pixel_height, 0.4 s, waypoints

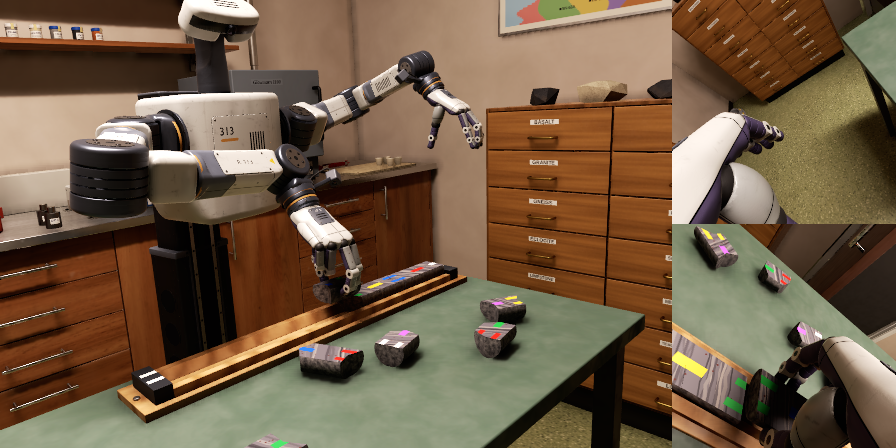R -17 293 884, 0 100 0, 67 0 -74, 41, tips 15 18 124, 24 74 125, 6 74 126, -10 43 56, -22 42 51. L 283 100 1344, 0 100 0, -78 0 63, 96, tips 15 12 123, 21 -106 124, 4 -106 125, -13 -107 122, -28 -104 102. Base. Camera 366, -1 21 98, 100 6 0

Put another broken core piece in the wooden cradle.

R338298045499500500485t503535490i498483496m499483494r500500500l500500500 L451143266 B500500500
